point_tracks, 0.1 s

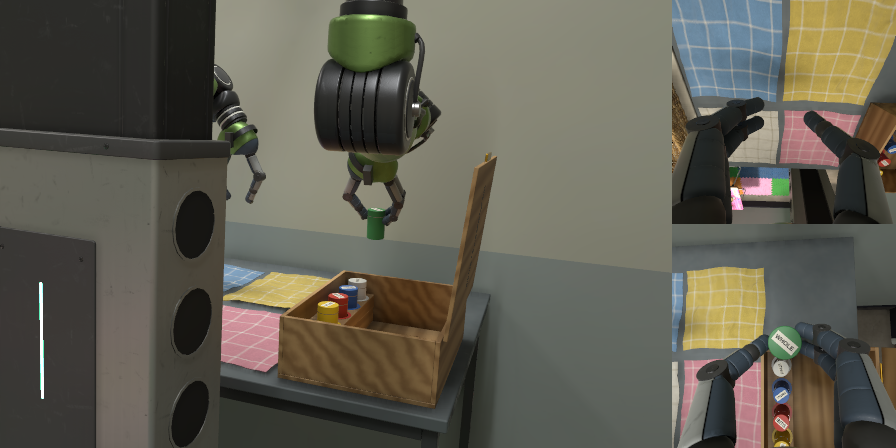R 76 -20 1161, 9 76 65, 96 9 -25, 26, tips 0 -22 145, 12 20 147, -12 22 147. L -212 -63 1305, -5 98 18, 93 11 -35, 44, tips 0 31 146, 12 -30 147, -12 -30 147. Base. Camera 1200, 5 -98 -18
0: (371.4, 160.5, 1.083)
1: (363.0, 211.3, 1.167)
2: (386.7, 213.4, 1.156)
3: (0.000, -0.022, 0.145)
4: (0.012, 0.020, 0.147)
5: (-0.012, 0.022, 0.147)
10: (237.0, 137.0, 1.283)
11: (248.9, 194.9, 1.294)
12: (223.0, 192.0, 1.316)
13: (0.000, 0.031, 0.146)
14: (0.012, -0.030, 0.147)
15: (-0.012, -0.030, 0.147)
base: (0.000, 0.000, 0.000)

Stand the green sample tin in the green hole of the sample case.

0: (362.4, 168.0, 1.035)
1: (354.0, 220.6, 1.116)
2: (370.9, 221.8, 1.112)
3: (0.000, -0.010, 0.141)
4: (0.012, 0.010, 0.144)
5: (-0.012, 0.011, 0.144)
10: (237.0, 137.0, 1.283)
11: (248.9, 195.0, 1.293)
12: (222.9, 192.1, 1.316)
14: (0.012, -0.031, 0.147)
15: (-0.012, -0.031, 0.147)
